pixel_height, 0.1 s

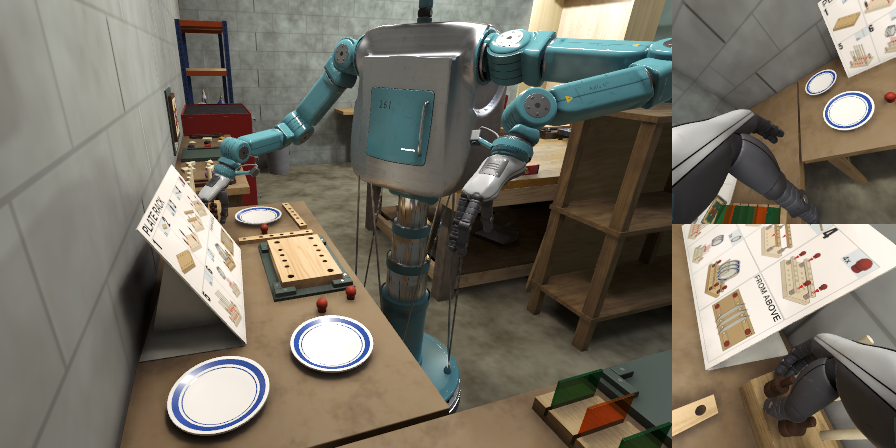R -353 445 1051, 0 100 0, -65 0 -76, 35, tips 15 22 124, 24 72 125, 6 72 125. L 239 274 601, 0 100 0, 69 0 72, 96, tips 15 12 123, 21 -106 124, 4 -106 125. Base. Camera 516, 0 39 92, 100 -1 0

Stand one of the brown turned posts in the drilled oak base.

R214222067500500500501t500500500i500500500m500500500 L472234243 B500500500
